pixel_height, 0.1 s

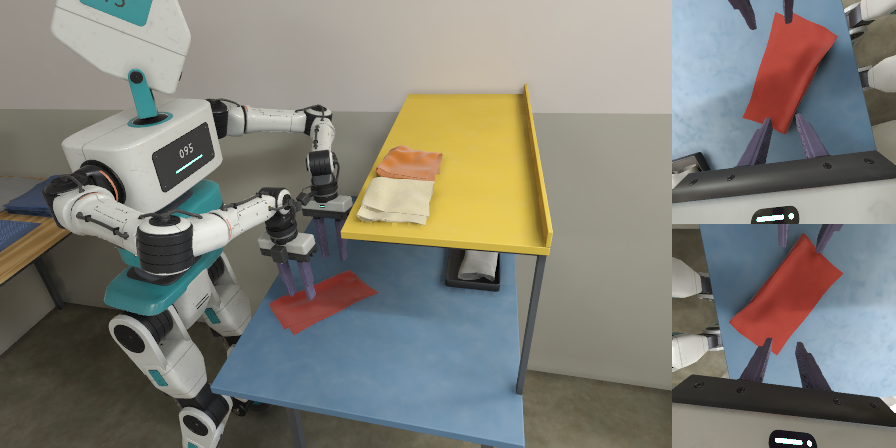R -149 744 915, 11 99 1, 88 -9 -46, 44. L -69 745 1065, 5 99 -13, -88 10 46, 44. Base. Camera 841, -4 52 85, 100 9 0

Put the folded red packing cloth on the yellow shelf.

R305291098499485501503 L331254097498486502500 B500500500
